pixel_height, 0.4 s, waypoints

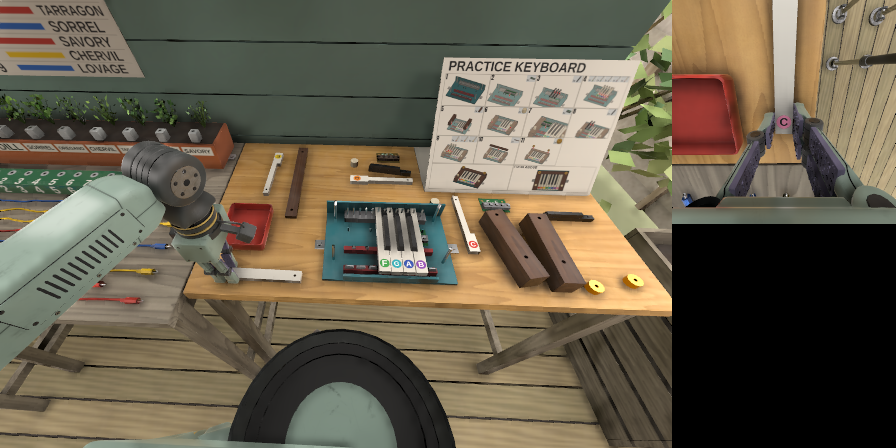R -215 470 259, 0 100 0, -5 0 -100, 22. Base. Camera 497, 0 78 62, 100 0 0

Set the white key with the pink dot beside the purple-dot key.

R228258065500494500478 B500500500
